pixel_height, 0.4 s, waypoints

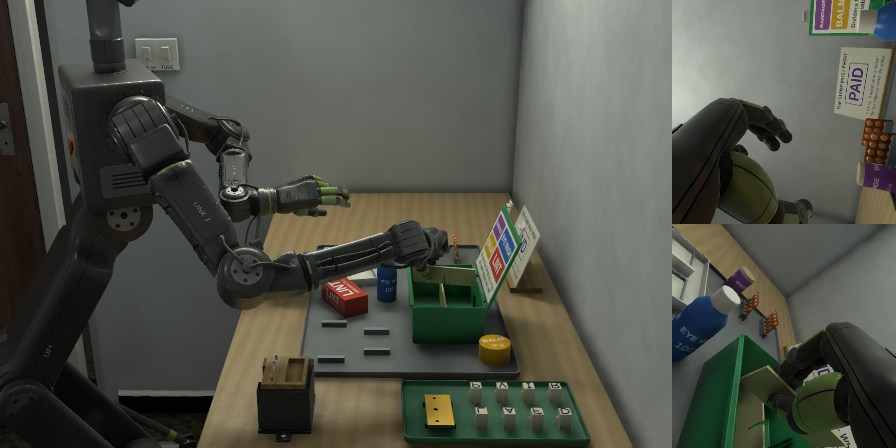R 175 673 1502, 30 88 36, 14 -42 90, 0, tips 16 40 124, 24 54 126, 7 52 125, -10 43 56, -22 41 51. L -17 613 1728, 70 39 60, -70 54 47, 58, tips 15 -10 124, 24 -83 125, 6 -83 125, -10 -40 66, -21 -39 60. Base. Camera 778, -1 35 94, 100 2 0

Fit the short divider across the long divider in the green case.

R429276094500479500500t499513495i499495497m499492496r500500500l501499501 L332206165t500501500i500500500m500500500r500500500l500500499
